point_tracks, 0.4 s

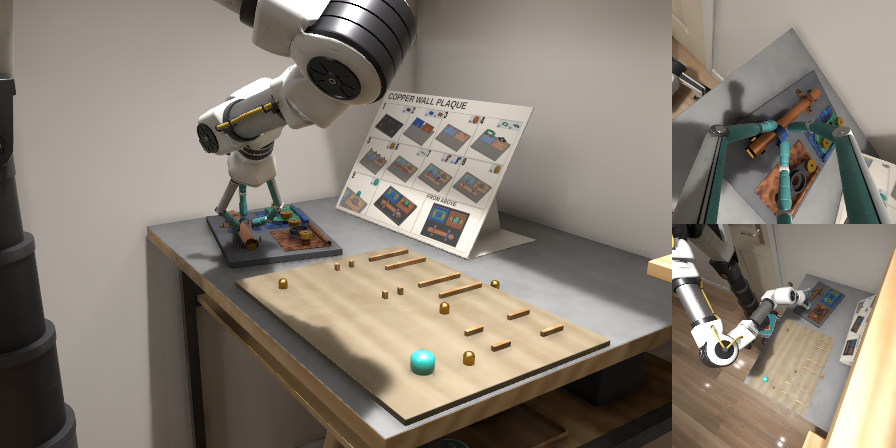R -172 -12 1205, -19 56 81, 71 -48 51, 22, tips 0 -19 200, 11 7 198, -17 11 200. Base. Camera 406, -1 -96 -29
0: (249.3, 177.6, 1.109)
1: (235.0, 222.3, 1.195)
2: (252.5, 211.6, 1.216)
3: (0.000, -0.019, 0.200)
4: (0.011, 0.007, 0.198)
5: (-0.017, 0.011, 0.200)
base: (0.000, 0.000, 0.000)

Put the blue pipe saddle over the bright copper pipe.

0: (248.7, 180.1, 1.110)
1: (238.5, 222.7, 1.200)
2: (249.3, 215.5, 1.214)
3: (0.000, -0.015, 0.199)
4: (0.011, 0.006, 0.198)
5: (-0.011, 0.005, 0.197)
